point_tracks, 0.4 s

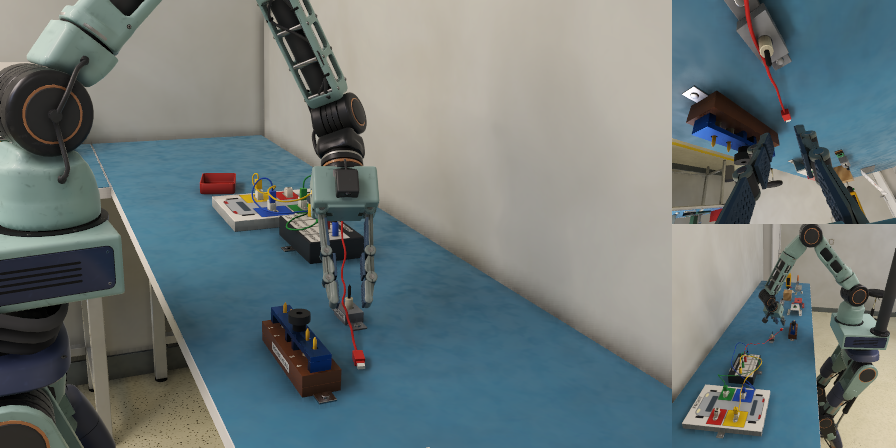R 20 93 1025, 5 91 -41, 99 -1 11, 32. Base. Camera 479, 2 -95 -30
0: (344.1, 211.6, 1.074)
1: (330.2, 290.4, 1.022)
2: (367.9, 289.6, 1.028)
base: (0.000, 0.000, 0.000)

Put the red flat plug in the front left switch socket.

0: (348.9, 251.6, 1.054)
1: (337.1, 334.3, 1.002)
2: (375.3, 332.6, 1.009)
